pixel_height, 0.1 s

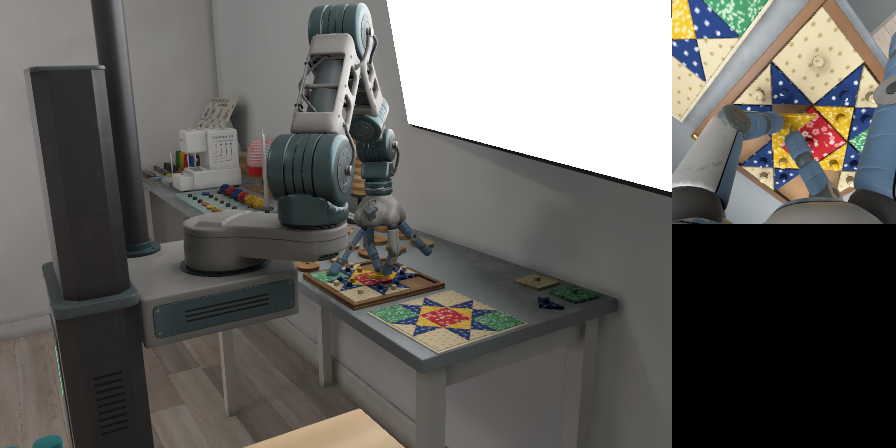R 89 410 1247, 3 100 -6, -49 7 87, 10, tips 0 -14 158, 120 0 142, 0 15 157, -122 0 140. Base. Camera 465, -1 24 97, 100 3 0

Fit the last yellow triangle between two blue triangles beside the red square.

R382266052500501501497t500501500i500500499m500499500r500500500 B500500500
